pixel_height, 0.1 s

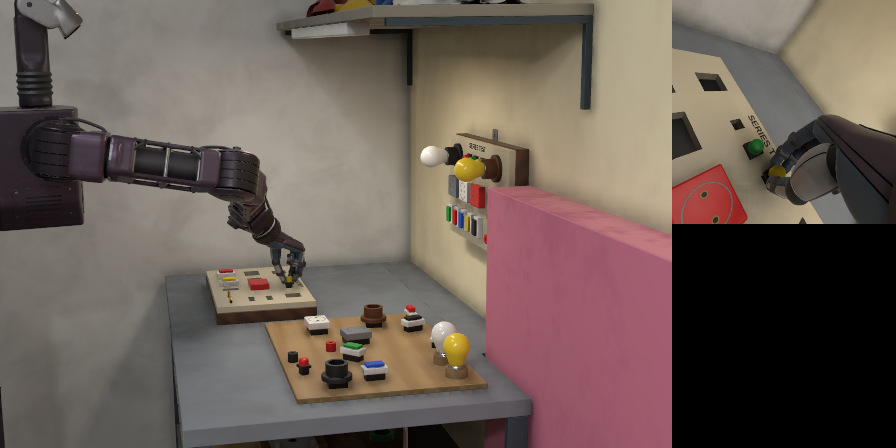R -114 502 2069, 5 100 5, 81 -7 59, 10, tips 12 27 104, 20 49 105, 5 51 106, -8 35 47, -18 35 43. Base. Camera 564, 0 18 98, 100 2 0

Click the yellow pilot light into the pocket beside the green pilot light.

R287282047500500500490t500510497i499497499m500493497r500499501l501499500 B500500500
